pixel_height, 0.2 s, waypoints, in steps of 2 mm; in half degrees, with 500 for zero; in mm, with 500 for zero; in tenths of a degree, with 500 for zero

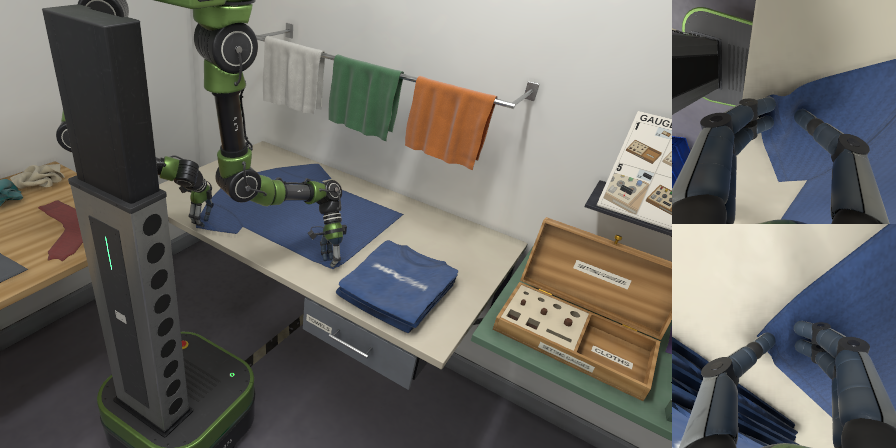R 67 1036 1407, 0 100 1, -39 -1 92, 21, tips 0 -18 146, 12 19 147, -12 19 147. L -408 1036 1601, 0 100 0, 39 0 92, 21, tips 0 20 145, 12 -18 147, -12 -18 146. Base. Camera 1854, 4 53 84, 100 -8 0

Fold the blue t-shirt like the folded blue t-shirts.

R329259409500500500486t500508500i500493500m500493500 L201220408500500500488t500494500i500508500m500506500
